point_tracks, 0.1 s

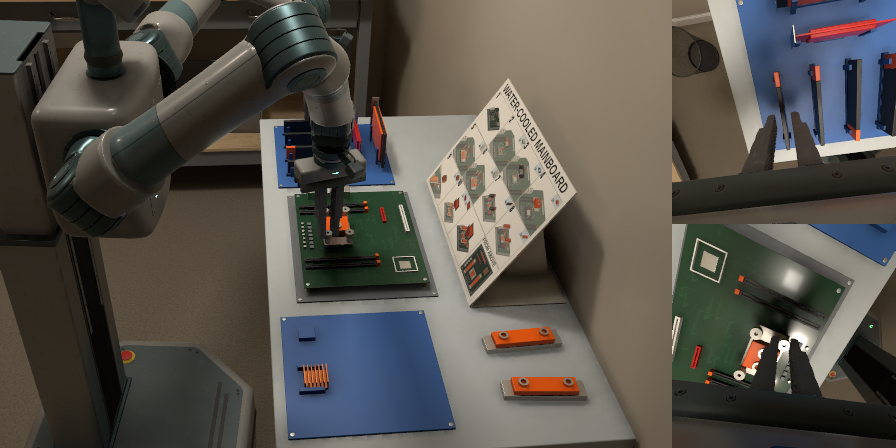R -16 11 1518, -4 79 62, -93 20 -31, 16. L -66 -278 1881, -4 79 61, 10 61 -78, 23. Base. Camera 1863, 4 -79 -61
0: (328.8, 179.1, 1.445)
1: (335.3, 226.9, 1.524)
2: (318.3, 230.7, 1.513)
10: (308.8, 65.5, 1.808)
11: (308.6, 114.5, 1.865)
12: (307.4, 105.8, 1.898)
base: (0.000, 0.000, 0.000)

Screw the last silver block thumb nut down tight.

0: (328.9, 179.1, 1.444)
1: (336.7, 225.3, 1.528)
2: (317.0, 232.5, 1.507)
10: (308.8, 65.5, 1.808)
11: (308.6, 114.6, 1.865)
12: (307.3, 105.8, 1.898)
